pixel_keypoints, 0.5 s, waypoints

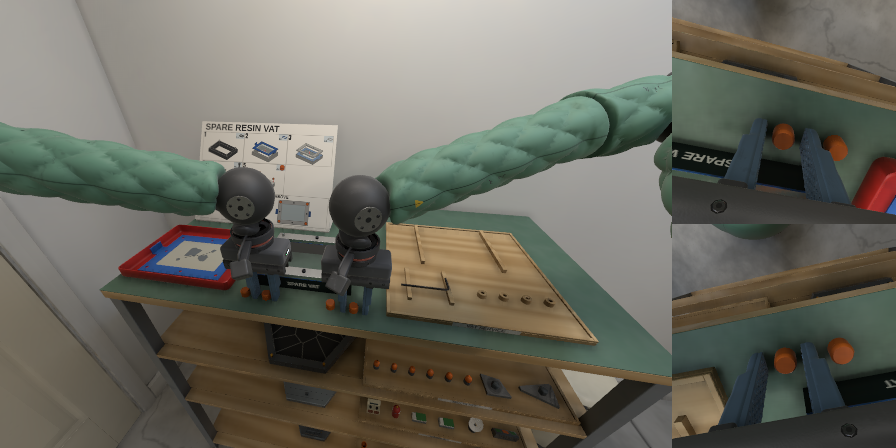R 34 153 457, 0 86 51, -99 -8 13, 30. L -140 136 484, 0 86 51, -99 -8 14, 30. Base. Camera 379, 0 -86 -51

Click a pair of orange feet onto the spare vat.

R520544500523620504512619496 L419527500424599496434600504 B500500500
